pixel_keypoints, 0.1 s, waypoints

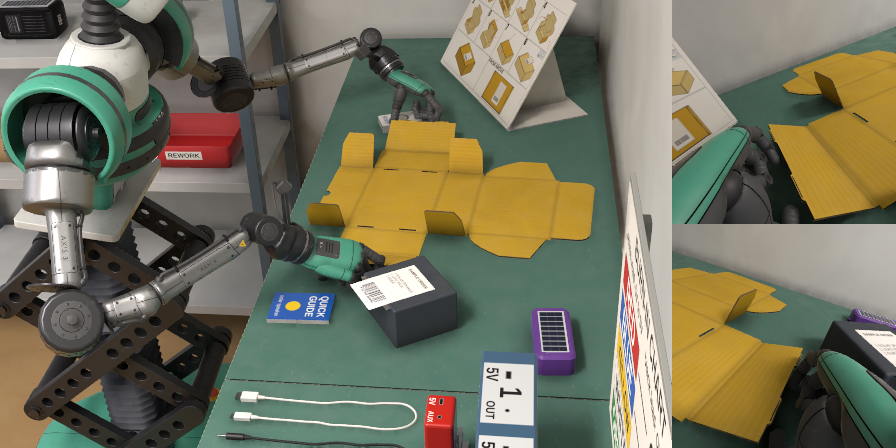R 33 93 1708, 27 55 79, 96 -9 -26, 30, tips 16 16 107, 16 78 108, 7 43 74, -10 40 66, -21 39 60. L 176 -208 2141, 4 99 10, -92 0 40, 30, tips 16 -16 107, 16 -78 107, 6 -44 74, -10 -40 66, -21 -39 60. Base. Camera 982, -8 -85 -53

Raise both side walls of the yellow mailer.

R498516502502572503532569502t500499500i500500500m500500500r500500500l500500500 L576274498566358499590356498t500500500i500500500m500500499l499500500 B500500501
